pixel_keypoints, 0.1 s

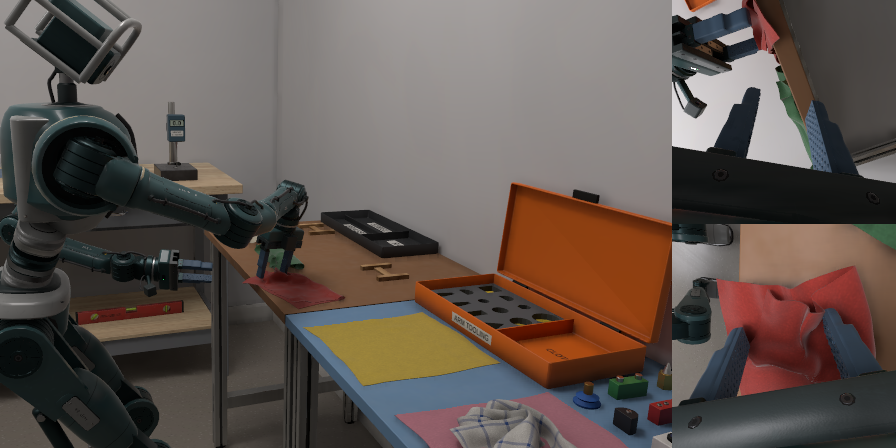R -162 122 1693, -25 94 25, 72 1 70, 62. L -330 125 1719, 98 8 15, -17 67 72, 40. Base. Camera 526, 3 -97 -23

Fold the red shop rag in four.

R451507503426573501454572504 L324566500371582500372560500 B500500500
